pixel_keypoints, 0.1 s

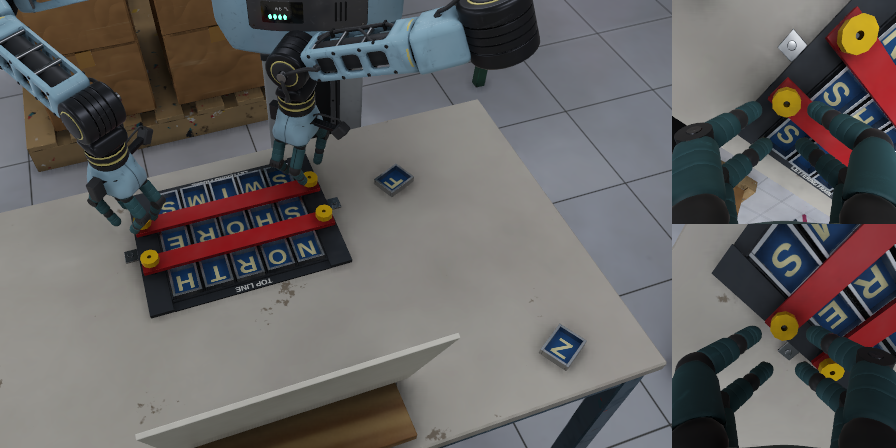R -332 -13 1081, 1 63 78, 90 33 -27, 38, tips 19 -27 130, 19 27 130, -19 18 128, -19 -18 129. L -61 -104 1158, 1 63 78, -46 69 -56, 38, tips 19 28 131, 19 -27 131, -19 -19 129, -19 19 129. Base. Camera 900, 0 -63 -78

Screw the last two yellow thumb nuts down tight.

R259372480257441485303465478t500485500i500516501m500524503r500476503 L477329487467433481490383496t499515501i500484500m500476502r500523502 B500500500
